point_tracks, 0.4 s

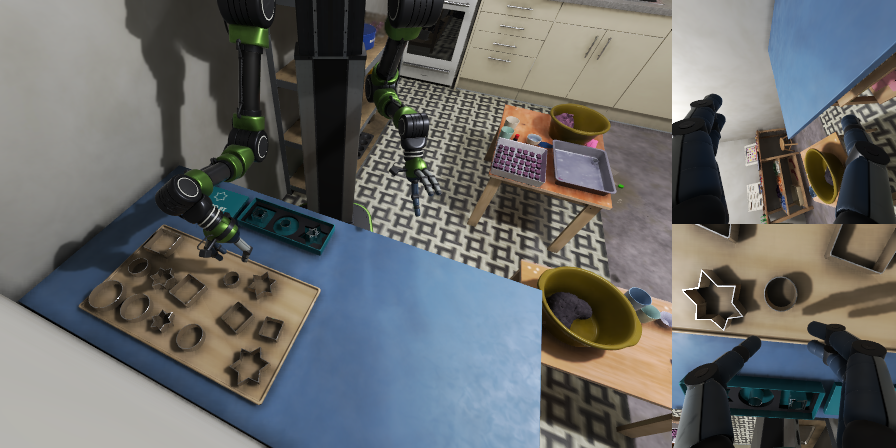R -289 88 869, -1 63 78, -98 -17 13, 51, tips 0 -34 146, 12 34 147, -12 34 147. L 267 -66 931, 16 92 -35, -7 36 93, 126, tips 0 75 145, 12 -74 147, -12 -74 147. Base. Camera 1612, 1 -64 -77
0: (219.5, 228.0, 0.775)
1: (243.5, 256.9, 0.864)
2: (219.7, 252.2, 0.873)
3: (0.000, -0.034, 0.146)
4: (0.012, 0.034, 0.147)
5: (-0.012, 0.034, 0.147)
10: (413.9, 166.7, 0.973)
11: (416.4, 210.8, 0.999)
12: (432.9, 189.8, 0.863)
13: (0.000, 0.075, 0.145)
14: (0.012, -0.074, 0.147)
15: (-0.012, -0.074, 0.147)
base: (0.000, 0.000, 0.000)

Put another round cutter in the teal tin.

0: (215.0, 246.5, 0.765)
1: (239.9, 273.9, 0.853)
2: (215.5, 269.4, 0.862)
3: (0.000, -0.035, 0.146)
10: (413.9, 166.6, 0.973)
11: (416.4, 210.8, 0.999)
12: (432.9, 189.7, 0.864)
